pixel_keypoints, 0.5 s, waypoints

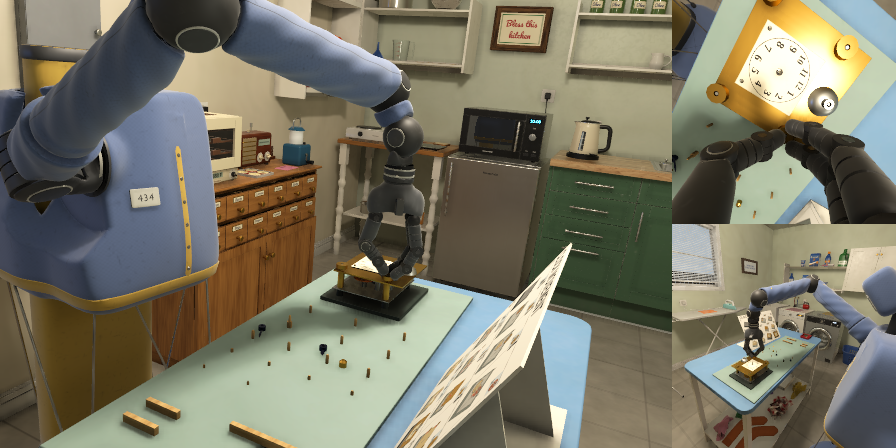R 106 88 1092, -8 96 27, 100 7 7, 0, tips 0 -10 173, 15 11 177, -15 13 177. Base. Camera 472, 8 -96 -26

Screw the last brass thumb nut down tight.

R557480500538564499563567501t500480504i500515502m500513501 B500500500
